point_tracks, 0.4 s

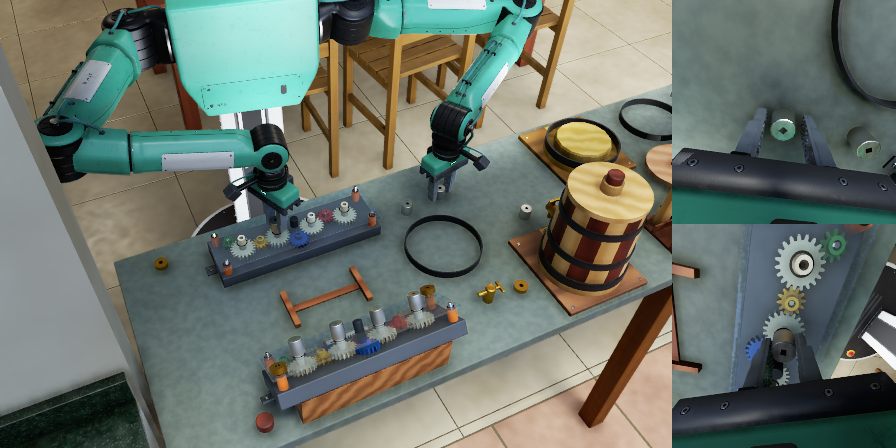R -127 -4 1386, 1 68 73, -74 -49 46, 24. L 247 -78 1541, 0 68 73, -79 45 -42, 39. Base. Camera 1092, -1 -68 -73
0: (271.0, 180.3, 1.299)
1: (282.7, 226.4, 1.376)
2: (268.4, 216.3, 1.397)
10: (445.3, 151.6, 1.453)
11: (429.9, 195.4, 1.529)
12: (447.8, 184.8, 1.554)
base: (0.000, 0.000, 0.000)

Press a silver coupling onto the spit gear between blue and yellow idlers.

0: (271.2, 179.2, 1.298)
1: (278.9, 222.6, 1.381)
2: (272.4, 218.0, 1.390)
10: (445.2, 151.1, 1.453)
11: (429.8, 194.9, 1.529)
12: (447.7, 184.3, 1.554)
base: (0.000, 0.000, -0.001)
